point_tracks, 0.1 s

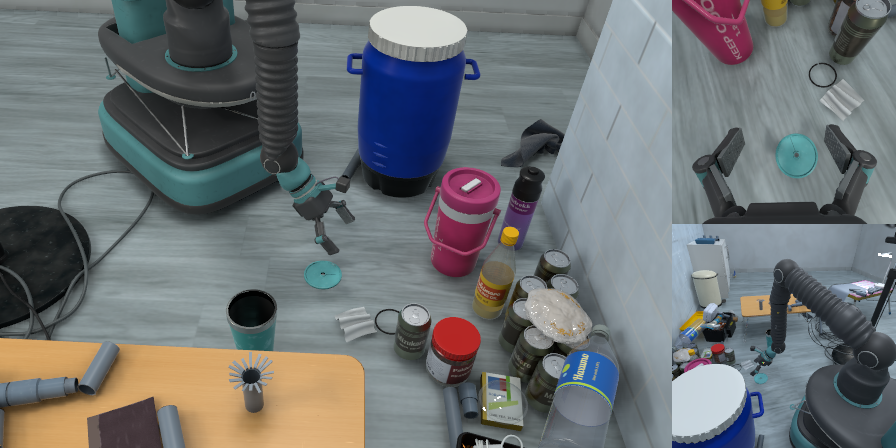R 16 29 1298, 58 73 38, -33 63 -70, 96. Camera 1015, 3 -74 -68
0: (310.4, 196.0, 1.253)
1: (350.5, 219.8, 1.339)
2: (333.6, 253.5, 1.258)

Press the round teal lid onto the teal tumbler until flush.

0: (292.0, 201.1, 1.276)
1: (333.1, 226.7, 1.357)
2: (310.8, 259.0, 1.279)
